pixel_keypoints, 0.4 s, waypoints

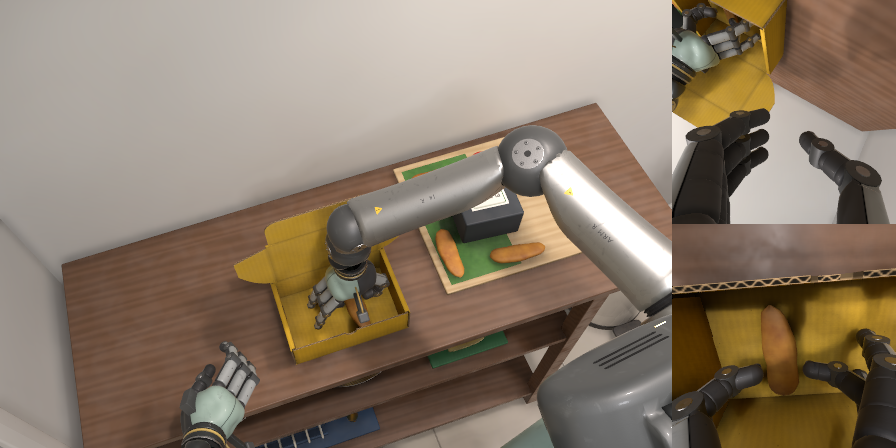R 33 150 1305, 5 51 86, -95 29 -12, 36, tips 0 -28 129, 23 78 145, 0 25 131, -23 78 145. L -182 225 1065, 0 -49 87, -83 49 28, 31, tips 0 25 145, 23 -23 146, 0 -23 146, -23 -23 146. Base. Camera 1226, -6 -51 -86

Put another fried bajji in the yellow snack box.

R531535444549573449513590447t500494501i500521487m500508501r500521488 L373794500372721500399699499t500500500i500500500m500500500r500500500 B500500500
